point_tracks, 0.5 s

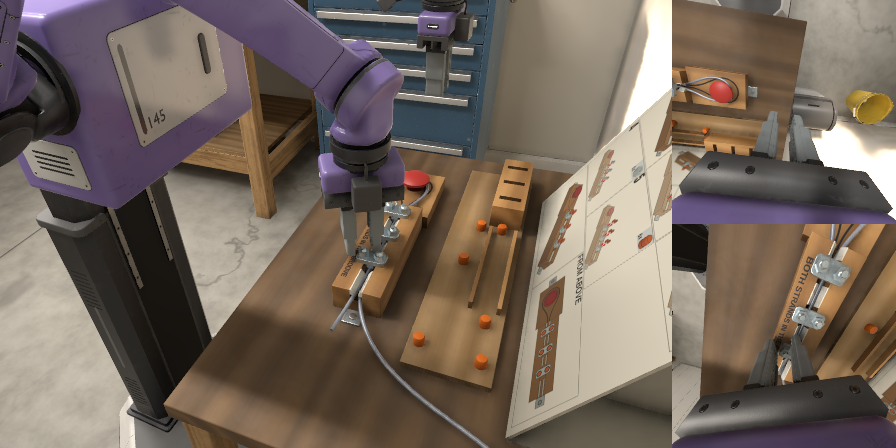R 34 22 654, 5 80 60, 99 -12 8, 22. L 169 -232 839, 5 80 60, 43 -56 71, 20. Base. Camera 472, -5 -80 -60
0: (359.6, 159.4, 0.582)
1: (345.5, 241.9, 0.653)
2: (377.1, 238.0, 0.656)
10: (441.6, 8.1, 0.767)
11: (439.7, 79.6, 0.854)
12: (432.8, 88.4, 0.825)
base: (0.000, 0.000, 0.000)

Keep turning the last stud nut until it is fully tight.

0: (356.3, 160.0, 0.581)
1: (344.9, 245.3, 0.647)
2: (372.4, 236.0, 0.660)
10: (441.5, 8.0, 0.767)
11: (439.6, 79.5, 0.853)
12: (432.8, 88.3, 0.825)
